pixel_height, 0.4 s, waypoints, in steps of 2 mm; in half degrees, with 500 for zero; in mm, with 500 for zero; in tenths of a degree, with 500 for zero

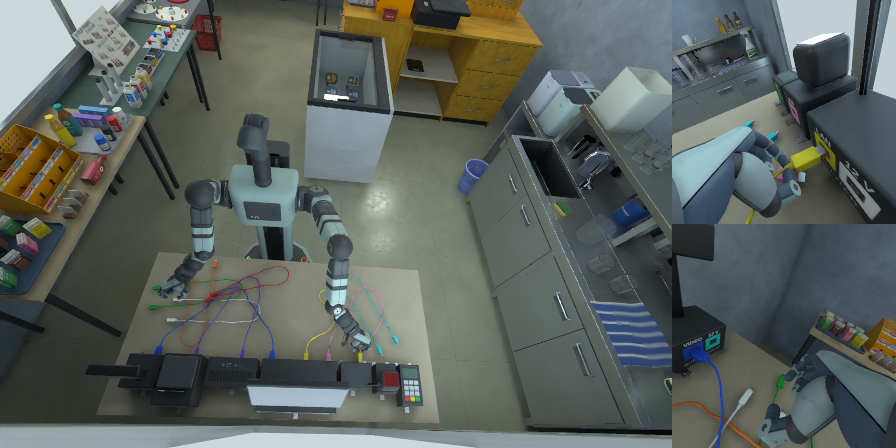R -488 1201 406, 0 91 -42, -100 0 0, 22, tips 14 16 90, 13 64 91, 5 37 62, -8 34 56. L 253 1299 250, -4 87 -49, -100 -7 -6, 0, tips 14 -30 90, 16 -44 92, 5 -38 53, -8 -36 47. Base. Camera 1336, 10 83 55, 99 -12 0

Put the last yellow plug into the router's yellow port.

R172298067500500500501t499500500i500500500m500500500r500500500 L359353019500500500500t503486493i503513491m500500499r500500500 B500500500
